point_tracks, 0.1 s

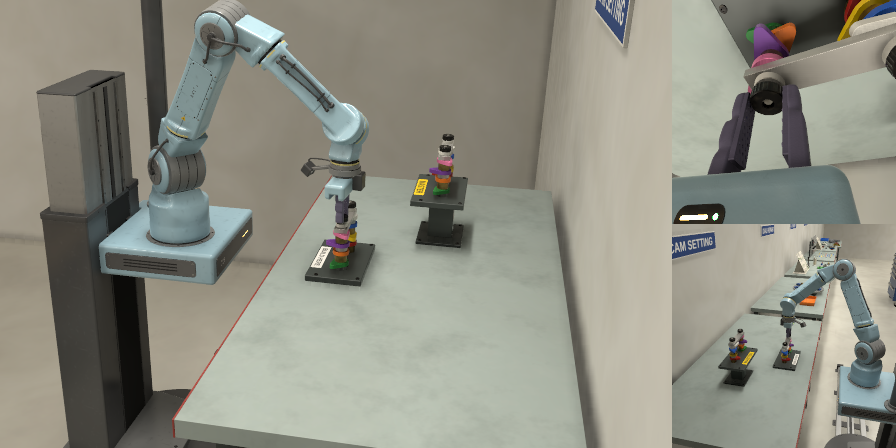R 17 -25 1794, -2 93 37, 29 -35 89, 25. Base. Camera 783, 2 -93 -37
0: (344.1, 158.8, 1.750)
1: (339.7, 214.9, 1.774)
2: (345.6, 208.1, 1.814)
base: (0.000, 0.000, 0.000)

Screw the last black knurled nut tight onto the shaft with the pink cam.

0: (346.5, 159.7, 1.748)
1: (339.5, 214.4, 1.780)
2: (350.9, 210.6, 1.803)
